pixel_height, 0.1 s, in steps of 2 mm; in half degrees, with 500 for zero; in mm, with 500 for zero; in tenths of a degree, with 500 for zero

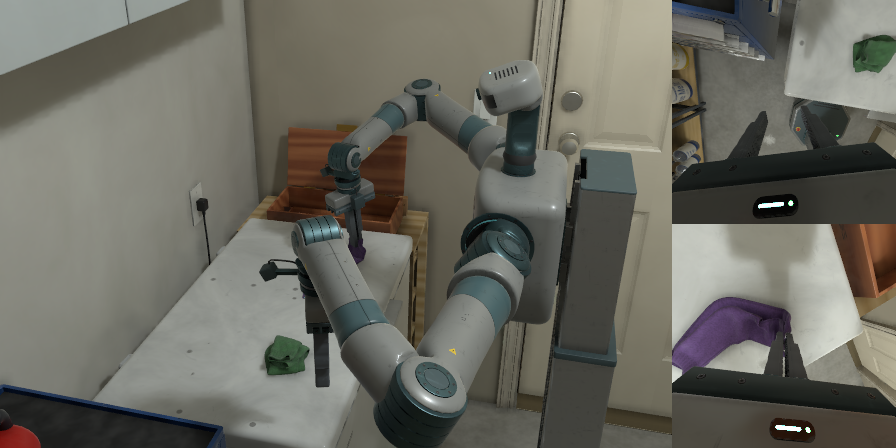R 37 948 1760, 11 99 8, 82 -14 56, 4. L -41 811 1035, 0 100 0, -4 0 100, 63. Base. Camera 1854, -1 45 89, 100 2 0

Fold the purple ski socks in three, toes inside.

R342240461515485482496 L321366521500500500500 B500500500
